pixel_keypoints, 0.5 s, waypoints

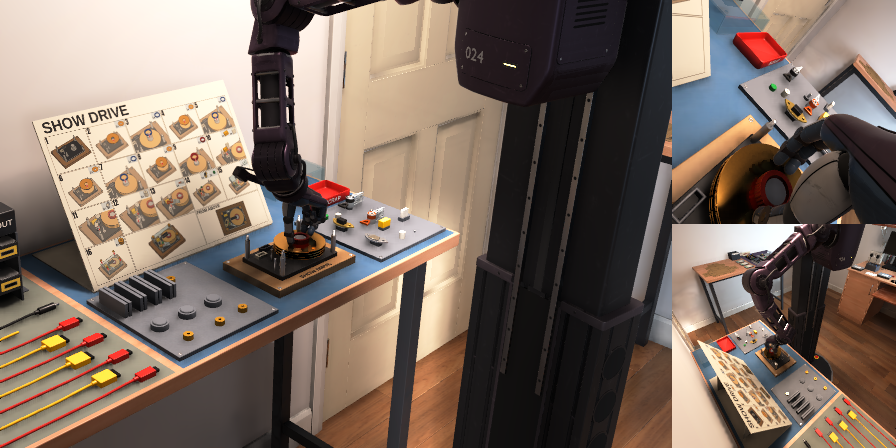R -66 17 1634, -4 90 43, 54 -34 77, 38, tips 13 14 105, 20 65 105, 6 65 105, -9 34 54, -19 34 48. Base. Camera 754, 6 -91 -41

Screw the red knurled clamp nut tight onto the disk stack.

R466423499461523498465504500t499500499i500500500m500500500r500500500l501500501 B500500500
